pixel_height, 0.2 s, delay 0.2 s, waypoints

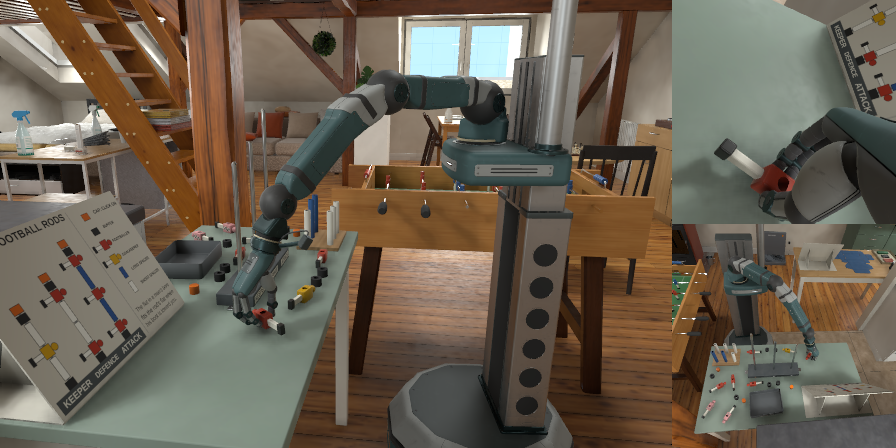R -152 473 931, 21 97 16, -77 26 -58, 19, tips 16 29 124, 21 61 125, 4 63 125. Base. Camera 504, 0 28 96, 100 0 0

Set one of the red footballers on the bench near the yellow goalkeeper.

R262319023499500500486t501511497i500491497m500496499
